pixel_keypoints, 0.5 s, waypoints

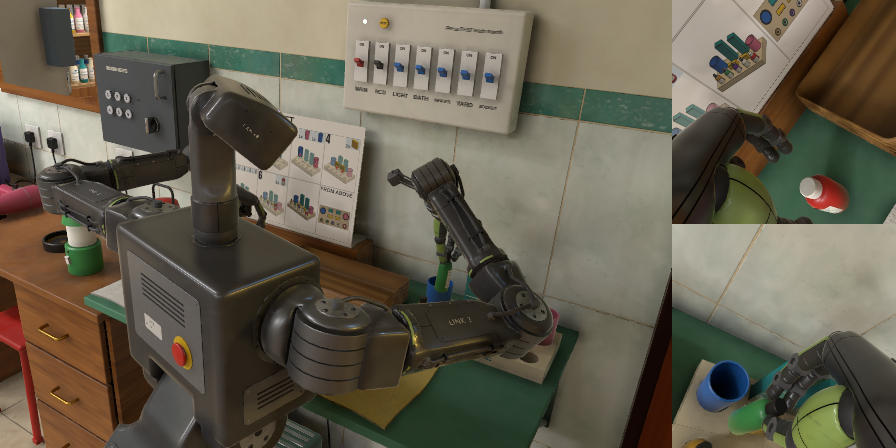R 232 65 1199, -2 91 41, 70 -28 66, 11, tips 16 32 124, 24 59 126, 6 57 125, -10 43 56, -22 42 51. L -230 17 1459, -4 92 39, -84 18 -52, 59, tips 14 -10 124, 24 -84 125, 6 -84 125, -10 -40 66, -22 -39 59. Base. Camera 1559, 4 -92 -39

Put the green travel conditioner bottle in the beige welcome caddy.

R620508485610591488616585482t501510497i498492497m500496498r500500500l501499500 L407441500t500500500i500500500m500500500r500500500l500500500 B500500500
